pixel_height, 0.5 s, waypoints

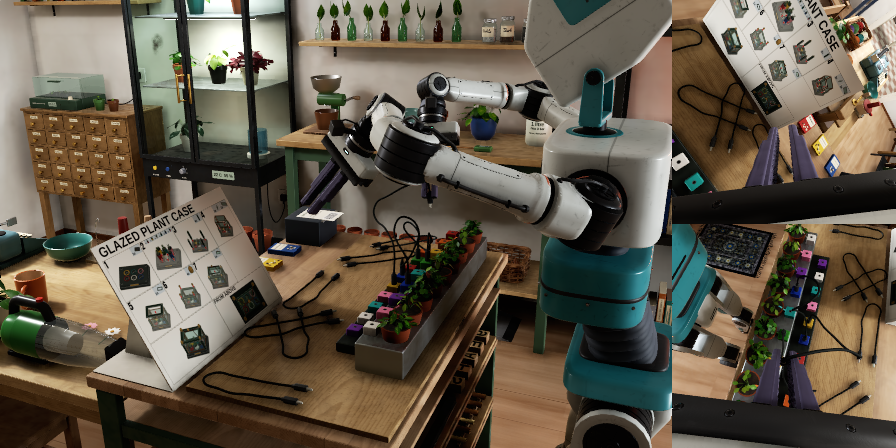R 207 491 1594, -7 88 -47, -95 8 29, 12. L -65 457 1423, -60 77 20, -50 -56 66, 16. Base. Camera 721, -1 33 94, 100 3 0

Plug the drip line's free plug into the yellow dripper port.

R434226145503492508488 L274227213534440461500
